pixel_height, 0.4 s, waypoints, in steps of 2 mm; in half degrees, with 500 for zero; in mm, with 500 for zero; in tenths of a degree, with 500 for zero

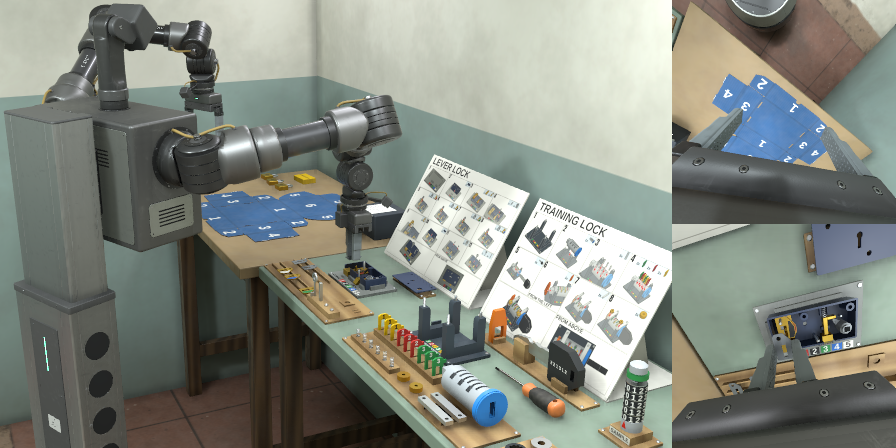R 43 744 2017, -1 100 0, 41 0 -91, 22. L -379 521 2410, 0 100 0, -77 0 64, 110. Base. Camera 1609, 0 31 95, 100 0 0

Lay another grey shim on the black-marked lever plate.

R358255428501499499491 L203133544 B500500500
